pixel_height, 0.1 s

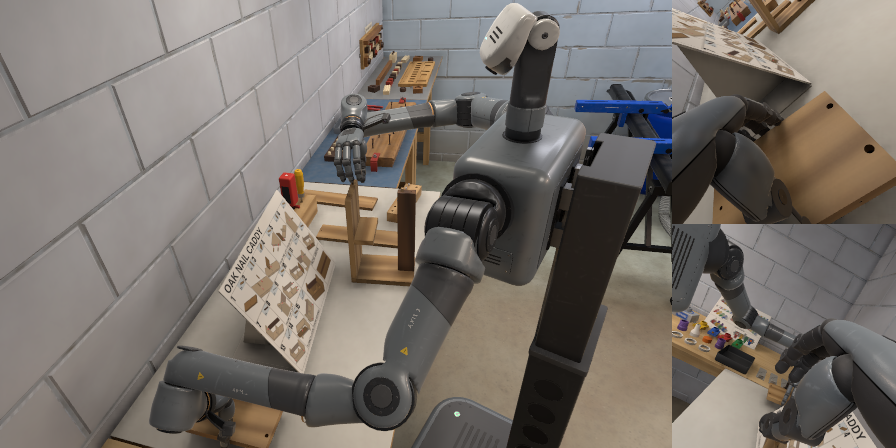R 12 546 1003, 6 83 -56, -27 -53 -81, 46, tips 17 15 124, 26 78 125, 6 78 125, -15 78 121. L -275 838 545, 2 100 5, -28 5 -96, 96, tips 17 18 119, 30 -111 121, 6 -110 124, -18 -110 120. Base. Camera 892, -5 57 82, 100 8 0

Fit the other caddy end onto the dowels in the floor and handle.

R352172349487513495499t500500500i500500500m500499500r500500500 L232398099505501507500t499489503i499511504m500508502r500503501
